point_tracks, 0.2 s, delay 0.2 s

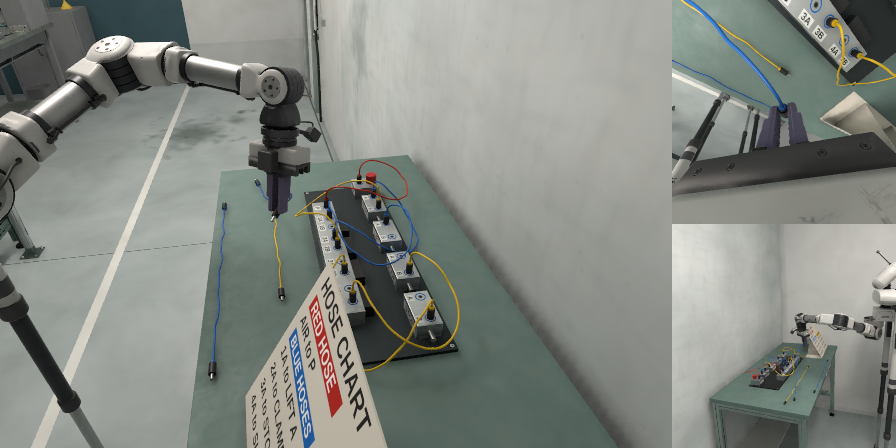R -113 -36 863, -7 93 36, 86 24 -45, 12. Base. Camera 648, -2 -84 -55
0: (278.7, 143.4, 0.820)
1: (270.5, 202.9, 0.870)
2: (283.7, 206.5, 0.856)
base: (0.000, 0.000, 0.000)

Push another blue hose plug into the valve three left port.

0: (299.4, 151.6, 0.812)
1: (309.0, 202.4, 0.892)
2: (315.5, 205.7, 0.879)
